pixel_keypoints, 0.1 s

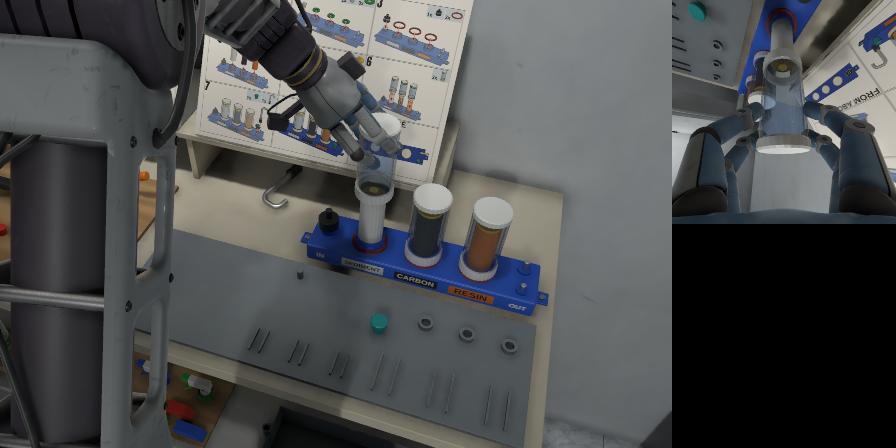R 57 -118 820, 60 46 66, -21 -71 68, 42, tips 19 -30 146, 18 29 146, -18 28 146, -18 -29 146. Camera 748, 2 -70 -72

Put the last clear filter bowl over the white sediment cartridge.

R488323526543413530534381517t500522493i500467487m500468488r500532488
